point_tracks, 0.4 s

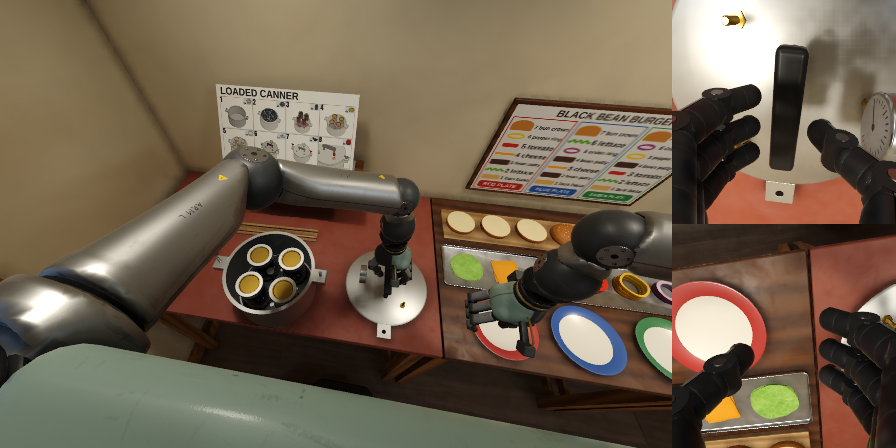R 339 212 572, 0 59 81, -98 -18 13, 45, tips 0 -30 145, 23 32 147, 0 32 147, -23 33 147. L 155 144 754, 9 62 78, -98 -7 16, 33, tips 0 26 145, 23 -24 147, 0 -25 147, -23 -24 146. Base. Camera 1593, 0 -60 -80
0: (520.5, 299.9, 0.475)
1: (504.7, 322.4, 0.568)
2: (473.6, 315.9, 0.576)
3: (0.000, -0.030, 0.145)
4: (0.023, 0.032, 0.147)
5: (0.000, 0.032, 0.147)
6: (-0.023, 0.033, 0.147)
10: (392.0, 250.6, 0.660)
11: (379.3, 271.7, 0.758)
12: (397.7, 273.5, 0.750)
13: (0.000, 0.026, 0.145)
14: (0.023, -0.024, 0.147)
15: (0.000, -0.025, 0.147)
16: (-0.023, -0.024, 0.146)
base: (0.000, 0.000, 0.000)

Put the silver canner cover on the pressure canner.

0: (520.5, 299.9, 0.475)
1: (504.8, 322.4, 0.568)
2: (473.6, 315.8, 0.576)
4: (0.023, 0.033, 0.147)
5: (0.000, 0.032, 0.146)
10: (390.8, 255.2, 0.677)
11: (378.5, 275.2, 0.775)
12: (396.6, 277.0, 0.766)
15: (0.000, -0.024, 0.147)
16: (-0.023, -0.025, 0.146)
